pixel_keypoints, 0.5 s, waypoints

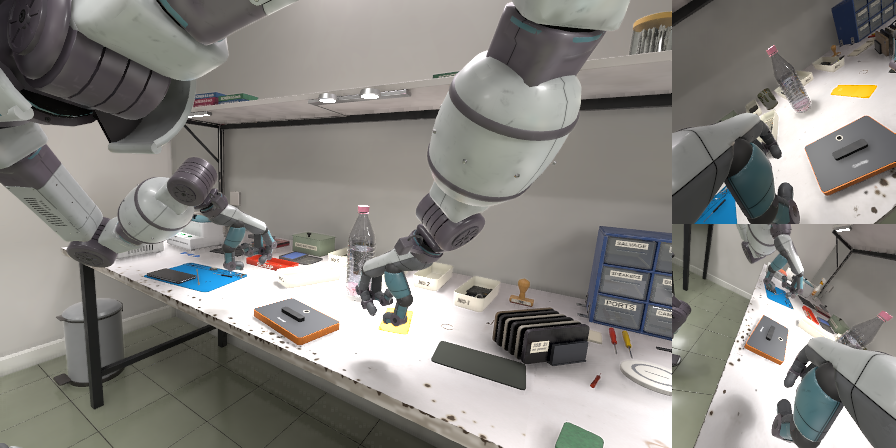R 89 188 658, -5 98 18, -56 -18 81, 10, tips 24 36 134, 26 80 136, 9 54 93. L -215 109 837, 2 98 20, -66 16 -74, 27, tips 24 -25 133, 25 -91 135, 9 -54 92. Base. Camera 362, 4 -99 -16

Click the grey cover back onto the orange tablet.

R548553500550645496538633503t500500500i500500500m500500500 L411492502405566499423558506t500500500i500500500m500500500 B500500500
